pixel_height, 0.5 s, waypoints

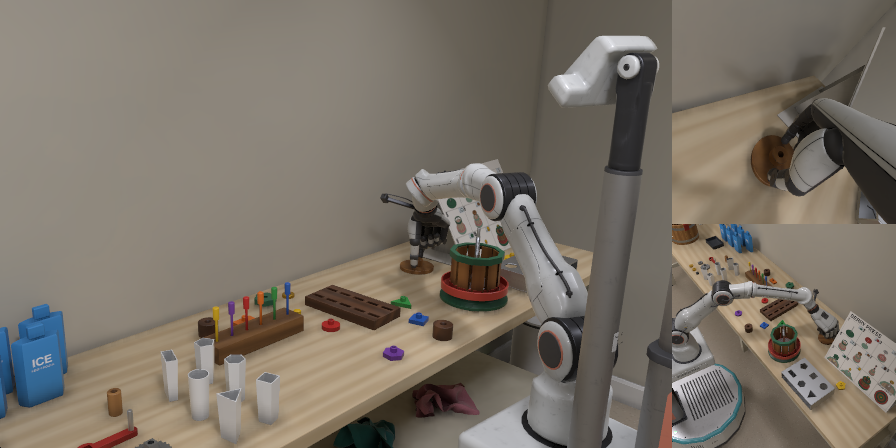R 262 695 1963, -6 100 4, 35 -2 94, 34, tips 21 28 177, 22 105 178, 9 62 106, -14 57 94, -31 55 85. Base. Camera 734, 1 29 96, 100 -2 0

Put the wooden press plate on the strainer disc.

R417256039500500500468t501521497i501478496m500500496r500500497l501501497
